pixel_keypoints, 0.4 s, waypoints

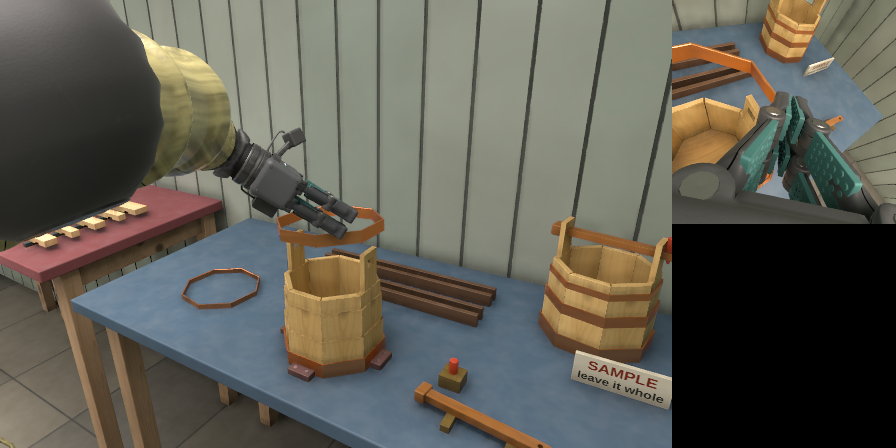R 6 -7 754, 82 49 31, 20 28 -94, 2. Camera 563, -3 -93 -37

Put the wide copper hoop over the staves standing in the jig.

R440483529502536523505541530
